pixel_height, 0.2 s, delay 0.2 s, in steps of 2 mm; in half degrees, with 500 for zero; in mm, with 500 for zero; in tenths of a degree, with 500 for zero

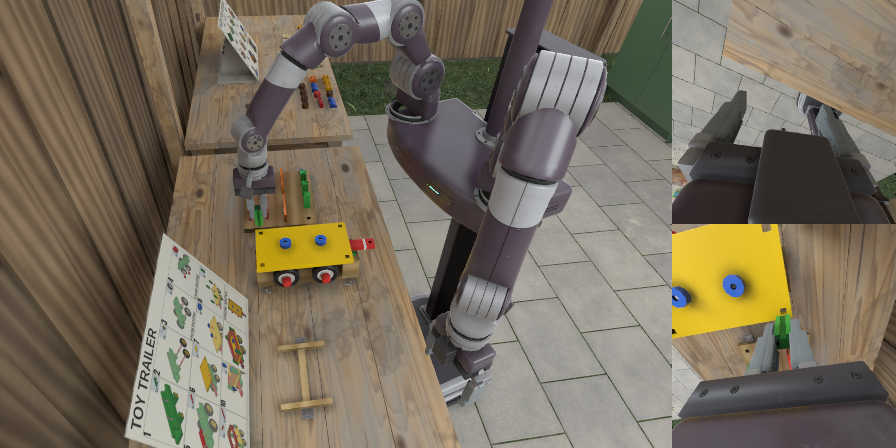R -175 743 822, -1 100 0, -99 -1 -15, 19. L 220 712 378, 0 100 0, -41 0 91, 94. Base. Camera 1693, 2 69 72, 100 -3 0

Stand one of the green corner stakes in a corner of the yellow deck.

R258218463500500498482 L449371490500500500501 B500500500
